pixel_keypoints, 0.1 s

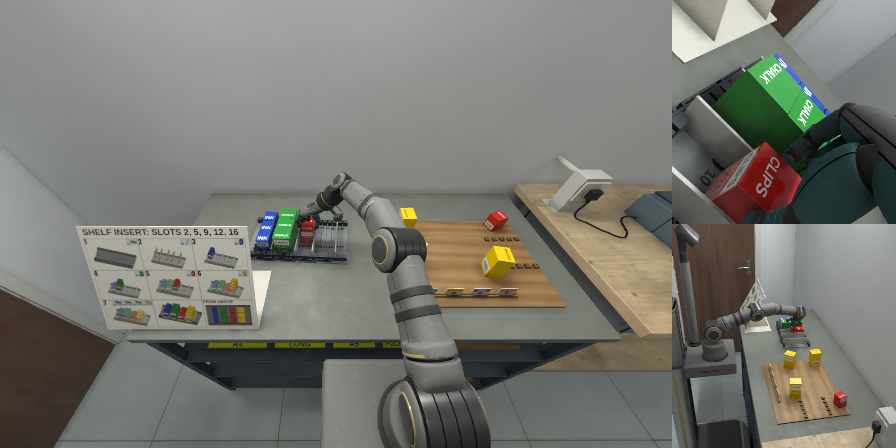R -101 12 828, -12 69 71, -99 -11 -6, 25, tips 13 13 105, 12 63 105, 5 38 52. Base. Head 0 46. Camera 681, 0 -70 -72

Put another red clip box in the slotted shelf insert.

R471467508474505507466504508t501518497i503484497m500500500 B500500500
